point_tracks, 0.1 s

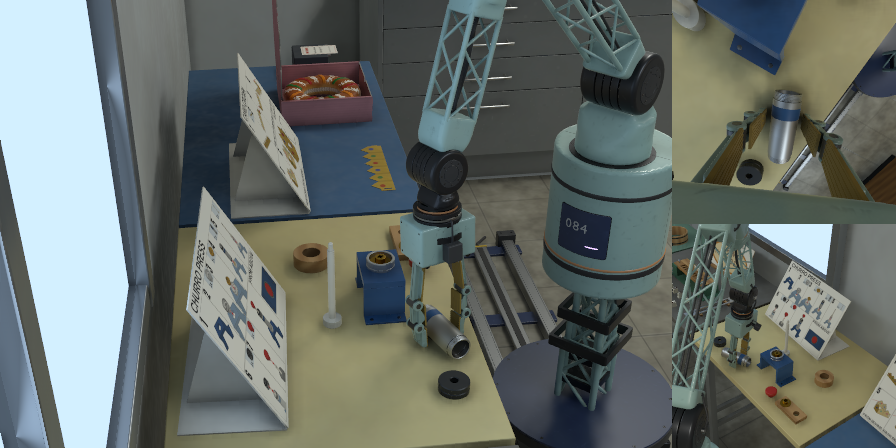R 201 201 1889, 6 90 43, 89 -24 39, 71. Base. Camera 1993, -2 -86 -50
0: (437.2, 271.9, 1.837)
1: (418.1, 332.6, 1.872)
2: (457.5, 319.3, 1.907)
base: (0.000, 0.000, 0.000)

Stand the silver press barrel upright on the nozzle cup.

0: (437.4, 271.9, 1.838)
1: (425.4, 330.1, 1.878)
2: (450.5, 321.7, 1.901)
